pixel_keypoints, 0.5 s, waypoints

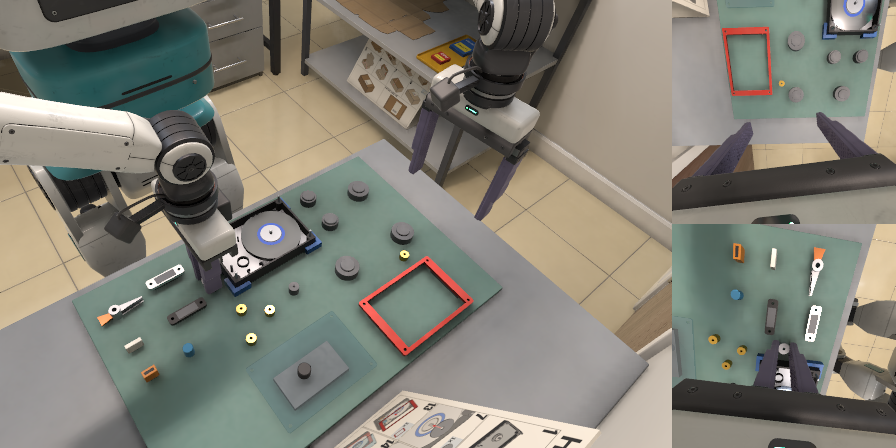R -190 79 700, -9 62 78, -62 -65 44, 18. L 168 -56 700, -9 62 78, -71 -59 39, 112. Base. Camera 634, 9 -62 -78

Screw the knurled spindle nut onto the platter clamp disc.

R358484465373571475367556464 B500500500
